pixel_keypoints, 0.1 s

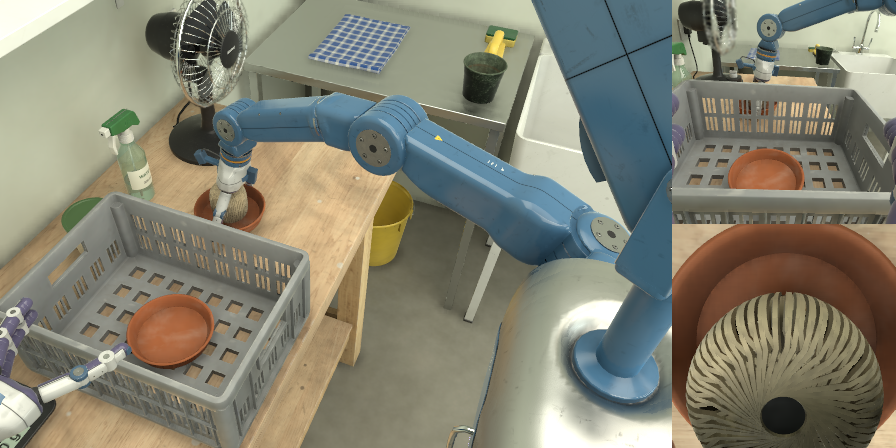R -222 -30 1223, -20 66 73, 27 -68 69, 126, tips 0 -80 142, 12 80 142, -12 81 142. L -334 137 731, 40 -58 71, 92 29 -28, 126, tips 0 75 145, 12 -74 147, -12 -74 147. Camera 893, 3 -71 -71

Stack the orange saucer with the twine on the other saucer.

R398396478379496478406427480t500531508i500475508m500478508 L158777497283692498191632497
